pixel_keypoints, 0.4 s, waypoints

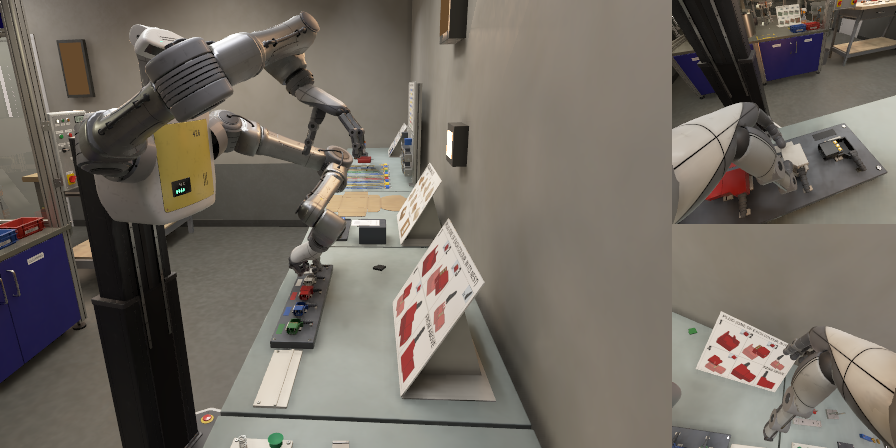R -8 -167 1009, 2 95 30, 95 7 -31, 104, tips 9 -10 133, 25 112 135, 7 113 135, -11 113 131. L -87 153 1424, 17 70 69, 99 -12 -12, 11, tips 17 -32 123, 19 -70 124, 7 -48 68, -11 -47 60. Base. Camera 1475, -3 -95 -30

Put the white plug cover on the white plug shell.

R494307500 L463539501476575501469576500t501489496i501511496m500500500r500500500 B500500500
